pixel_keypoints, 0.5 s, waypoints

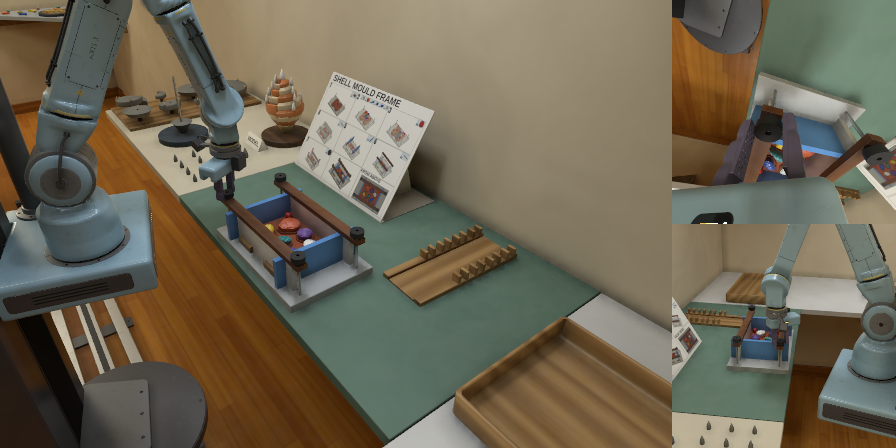R -251 -85 1116, -3 83 55, 38 -50 78, 32. Base. Camera 657, 0 -84 -55

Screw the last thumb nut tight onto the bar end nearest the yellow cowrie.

R387375499390448510395443488 B500500500
